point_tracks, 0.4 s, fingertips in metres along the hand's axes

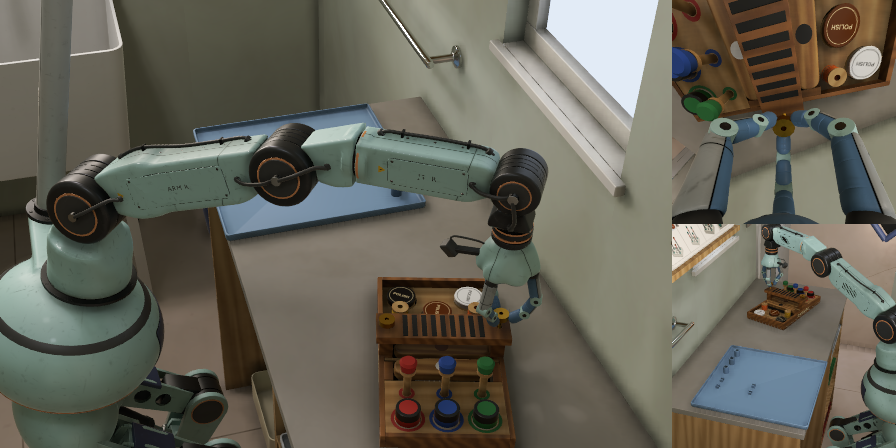R 258 139 1566, 0 79 61, 69 -45 57, 21, tips 0 -18 145, 16 8 145, -17 9 145. Base. Camera 1189, 0 -79 -61
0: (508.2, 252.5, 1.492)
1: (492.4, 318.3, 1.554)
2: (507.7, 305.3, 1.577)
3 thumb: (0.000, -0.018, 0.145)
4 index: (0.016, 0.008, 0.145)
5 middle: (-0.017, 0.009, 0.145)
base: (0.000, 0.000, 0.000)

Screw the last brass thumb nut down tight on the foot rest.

0: (507.0, 254.3, 1.496)
1: (494.3, 317.5, 1.562)
2: (503.8, 309.3, 1.577)
3 thumb: (0.000, -0.012, 0.143)
4 index: (0.009, 0.003, 0.141)
5 middle: (-0.008, 0.005, 0.142)
